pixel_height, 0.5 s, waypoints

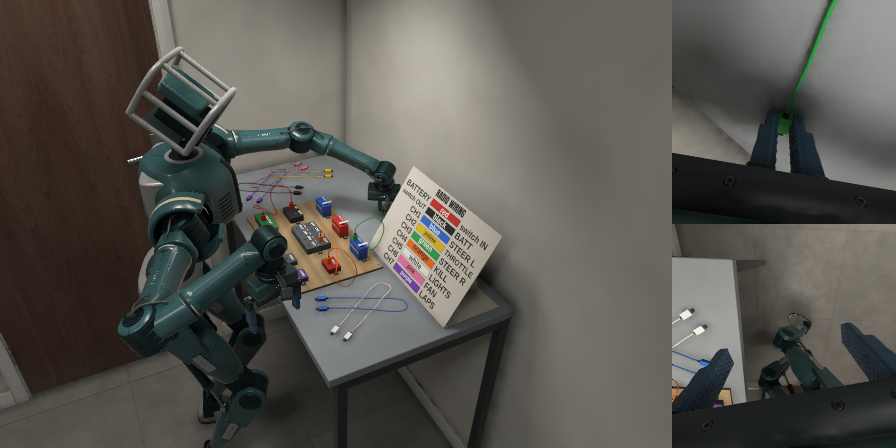R -145 904 935, -1 100 1, -76 0 -65, 110. L 166 1093 1680, 5 92 40, -99 0 13, 13. Base. Camera 1109, 0 57 82, 100 1 0

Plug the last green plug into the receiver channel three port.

R274314205 L380200053485503502487 B500500500
